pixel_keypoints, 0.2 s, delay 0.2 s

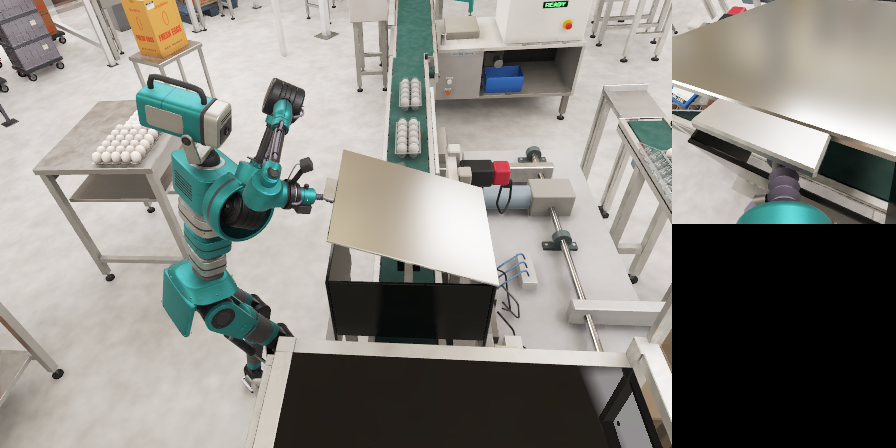R -8 -62 1147, 86 4 50, 41 54 -74, 40. Camera 1159, -10 -74 -67

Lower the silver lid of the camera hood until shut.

R455488525485489541498508548
